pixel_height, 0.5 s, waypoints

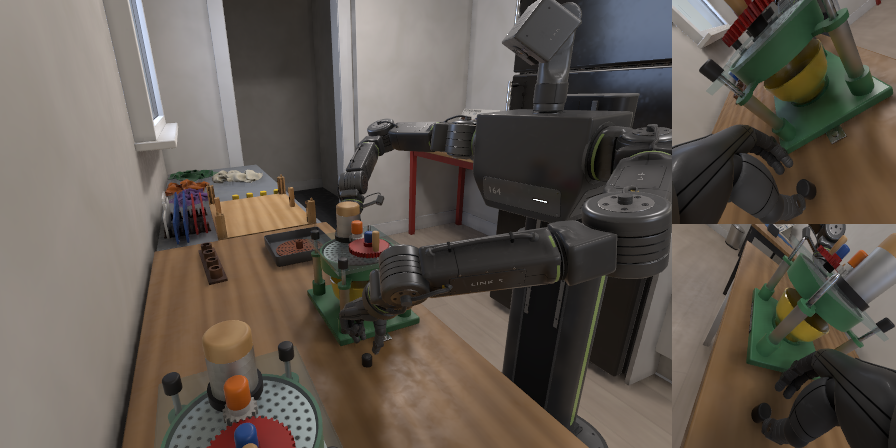R 31 429 939, 0 100 0, -19 0 -98, 30, tips 13 18 105, 20 61 106, 5 61 105, -8 33 56, -18 33 50. L 37 430 561, 0 100 0, 59 0 -81, 30, tips 13 -18 104, 20 -61 106, 5 -61 105, -8 -34 55, -18 -33 50. Base. Camera 480, -2 34 94, 100 5 0

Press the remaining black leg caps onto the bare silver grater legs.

R354263021500500500495t500503500i500496500m500497500r500500500l500500500 L366354021500500500495t500497500i500504500m500503500r500500499l500500499 B500500500
